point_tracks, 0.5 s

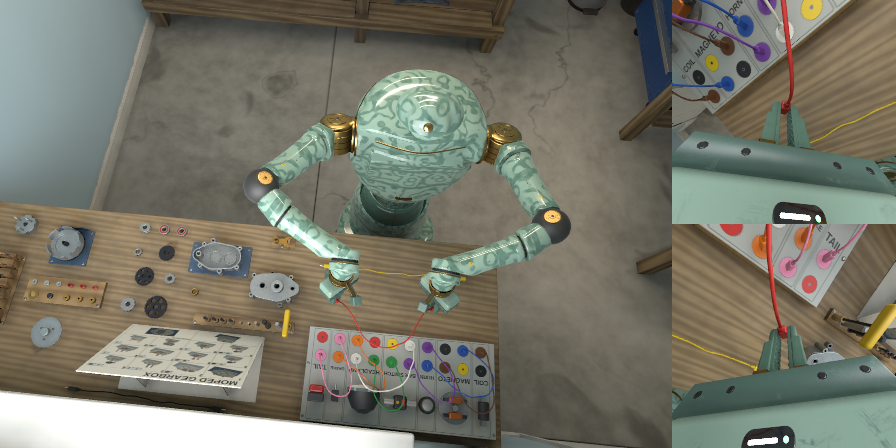R -3 218 1350, -12 59 80, -74 48 -47, 11. L 289 243 1344, 3 58 81, -58 -66 49, 11. Base. Camera 1477, 1 -34 -94
0: (339.3, 276.6, 1.255)
1: (338.0, 294.0, 1.357)
2: (330.2, 299.8, 1.343)
10: (439.6, 286.7, 1.247)
11: (429.6, 301.9, 1.352)
12: (436.8, 309.7, 1.337)
base: (0.000, 0.000, 0.000)

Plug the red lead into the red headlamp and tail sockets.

0: (326.4, 283.3, 1.242)
1: (330.9, 309.5, 1.325)
2: (324.7, 312.1, 1.319)
10: (420.9, 293.0, 1.234)
11: (406.1, 316.1, 1.320)
12: (411.8, 320.4, 1.312)
